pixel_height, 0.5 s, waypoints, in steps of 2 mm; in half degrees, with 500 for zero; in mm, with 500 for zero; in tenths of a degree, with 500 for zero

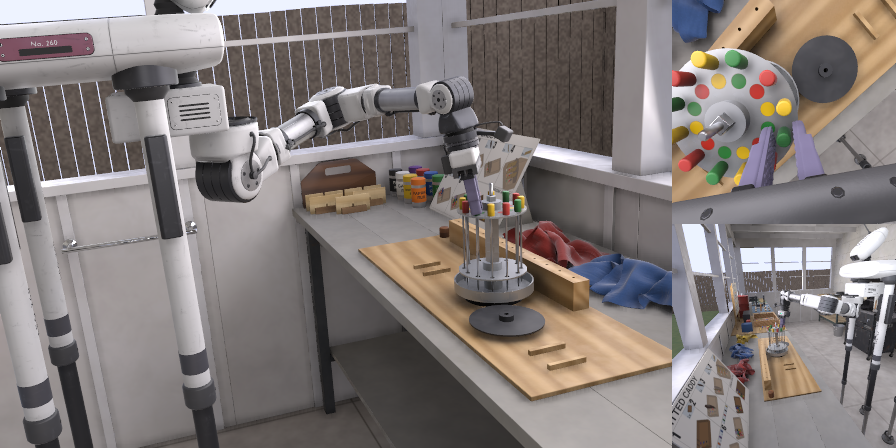R 253 316 1218, 17 98 -6, -27 -1 -96, 20. Base. Camera 1376, -2 26 97, 100 8 0

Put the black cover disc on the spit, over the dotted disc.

R468194546500492500530 B500500500
